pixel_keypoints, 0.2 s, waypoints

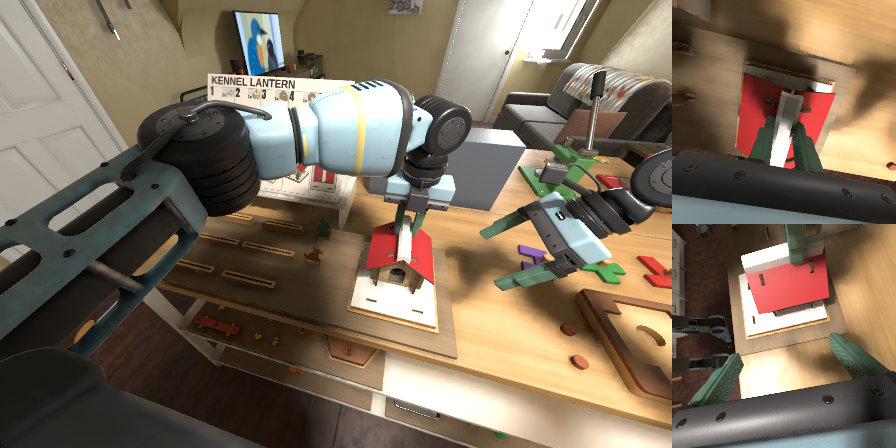R 287 56 401, -55 51 66, 26 -64 72, 110. L 147 8 471, 0 74 67, 97 17 -19, 24. Base. Head 15 42. Camera 1267, 0 -74 -67

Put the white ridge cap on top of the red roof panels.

R742493500668591500650509500 L584430500582508499555501504 B500500500
